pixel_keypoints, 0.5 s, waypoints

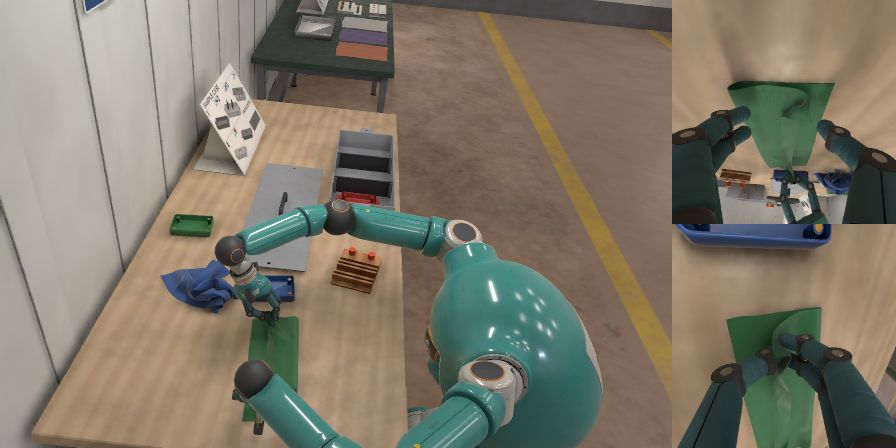R -170 240 1436, 33 76 57, 94 -30 -15, 0, tips 0 -5 144, 12 2 145, -12 2 146. L -152 388 1226, -1 44 90, -100 -6 1, 70, tips 0 44 146, 12 -43 147, -12 -43 146. Base. Camera 1087, 8 -81 -58

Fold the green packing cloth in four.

R414589500t500526483i500481489m500477486 L421747503411761502441764503t500487500i500513500m500513500 B500500500
